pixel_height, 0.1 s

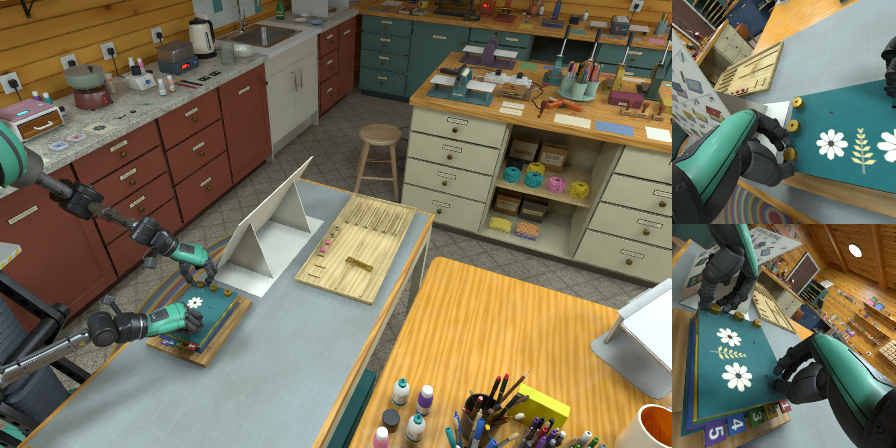R -358 895 712, 36 91 22, 75 -42 50, 2, tips 15 39 124, 23 56 126, 6 56 126, -10 40 66, -21 39 60. L -380 898 881, 0 100 1, -98 0 -22, 21, tips 14 -30 125, 23 -66 125, 6 -65 125, -10 -40 66, -21 -39 60. Base. Camera 977, 1 61 79, 100 -1 0

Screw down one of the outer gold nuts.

R192330073499500501513t499487502i500499500m500499500r500500500l500500500 L199281079501442500495t501500500i500505500m500505500r500500500l500500500 B500500500
